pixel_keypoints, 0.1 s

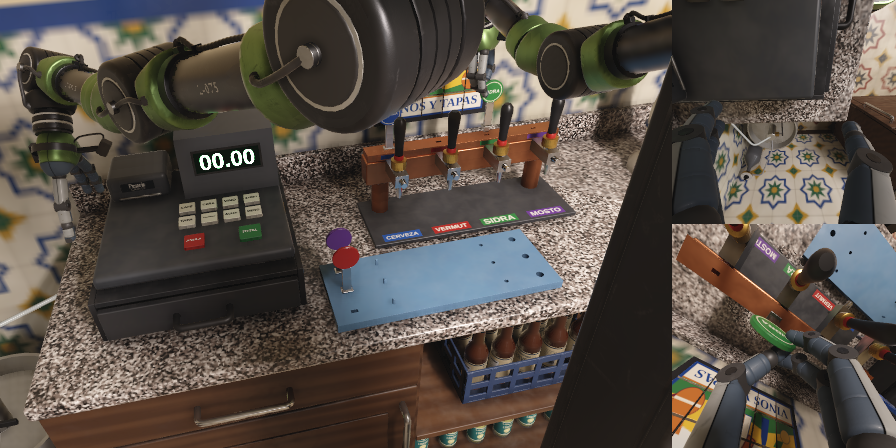R 330 -305 1209, 7 87 48, -58 43 -69, 0, tips 0 0 142, 12 10 146, -12 -5 141. L -457 -28 962, 4 80 60, 9 59 -80, 126, tips 0 75 145, 12 -74 147, -12 -74 147. Base. Camera 1687, -4 -80 -60

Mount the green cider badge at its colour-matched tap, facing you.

R647219501646300501642303501t500529478i500460471m500482487 L223387500
